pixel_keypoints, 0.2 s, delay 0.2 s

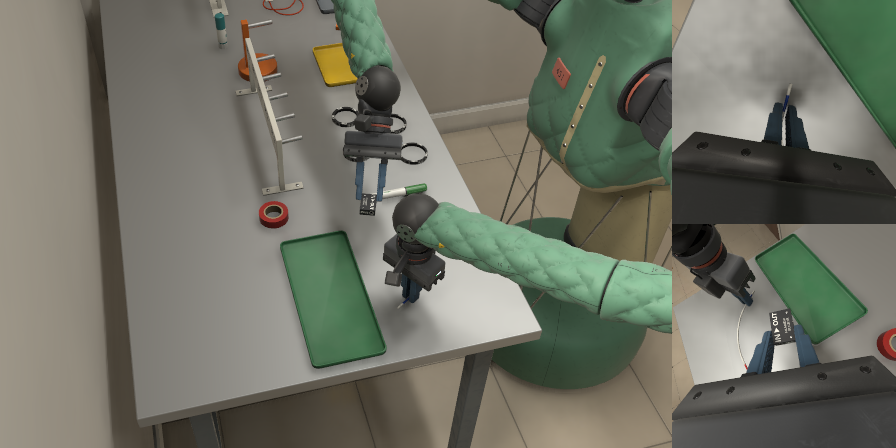R 66 -57 1562, -8 100 3, -99 -8 9, 29. L 144 133 1528, 1 68 73, -72 -50 48, 7. Camera 2021, -1 -68 -73

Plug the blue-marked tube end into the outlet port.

R537364500537455501527455499 L577537496569594496578602498
